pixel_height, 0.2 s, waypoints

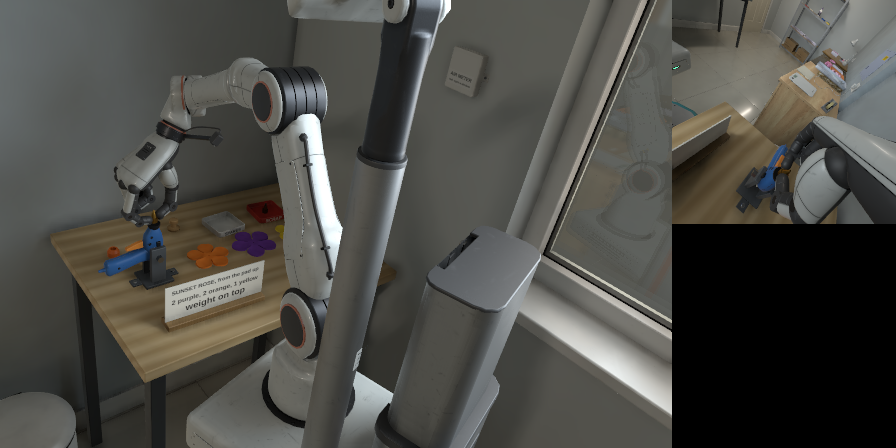R -306 701 1096, 9 99 7, -67 11 -73, 1, tips 25 50 154, 26 82 157, 9 64 88, -14 61 79, -31 60 72. Base. Camera 859, 8 50 86, 99 -16 0

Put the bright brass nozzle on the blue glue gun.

R153221156501583502499t502511496i502488494m500499501r500500500l501500500 B500499500
